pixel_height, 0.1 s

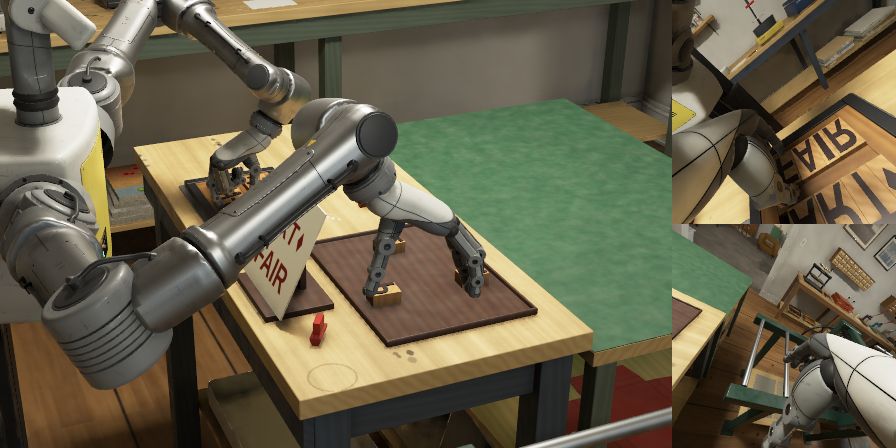R 99 661 1205, 0 100 0, 100 0 9, 104, tips 9 -10 133, 25 112 135, 7 113 135, -11 113 131. L -201 894 1963, 1 100 0, 92 -1 39, 29, tips 13 -18 134, 16 -78 135, 7 -48 68, -11 -47 60. Base. Camera 928, 0 44 90, 100 0 0

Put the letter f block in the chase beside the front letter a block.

R419280267 L233198033500500500486t500498499i500502499m500500500r500501500 B500500500
